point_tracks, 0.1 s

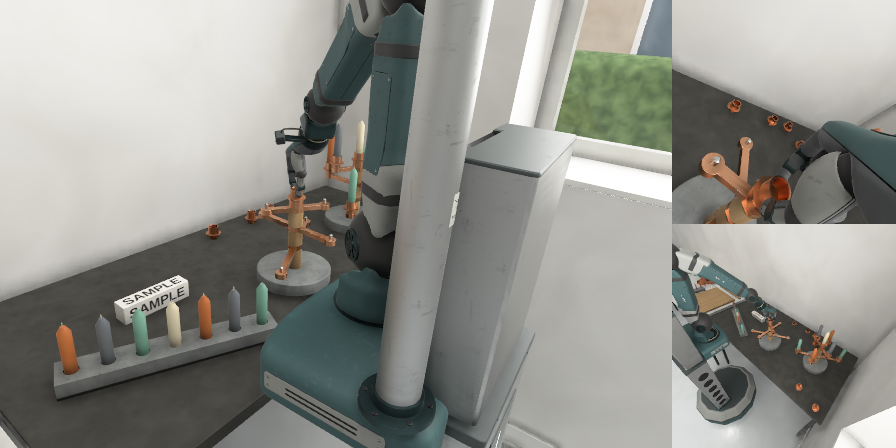R -89 -79 1039, -7 91 40, -36 -39 85, 11, tips 15 29 124, 16 67 125, 6 44 64. Base. Camera 1342, 7 -91 -40
0: (297.4, 135.4, 0.991)
1: (297.6, 190.3, 1.026)
2: (293.6, 185.7, 1.052)
3: (0.015, 0.029, 0.124)
4: (0.016, 0.067, 0.125)
5: (0.006, 0.044, 0.064)
base: (0.000, 0.000, 0.000)

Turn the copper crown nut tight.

0: (297.6, 135.2, 0.991)
1: (297.1, 189.3, 1.030)
2: (294.6, 186.3, 1.047)
3: (0.016, 0.039, 0.121)
4: (0.017, 0.057, 0.122)
5: (0.006, 0.045, 0.064)
